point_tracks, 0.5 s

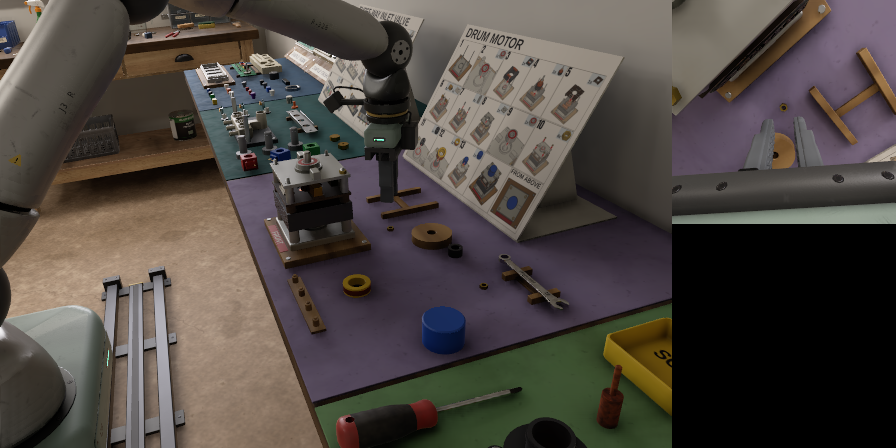R 86 -53 895, 7 89 46, 30 -46 84, 20. Camera 442, -7 -89 -46
0: (386.4, 118.1, 0.840)
1: (385.5, 195.2, 0.878)
2: (390.7, 185.2, 0.912)

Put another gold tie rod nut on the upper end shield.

0: (386.9, 137.5, 0.853)
1: (396.8, 211.2, 0.893)
2: (381.0, 203.5, 0.923)
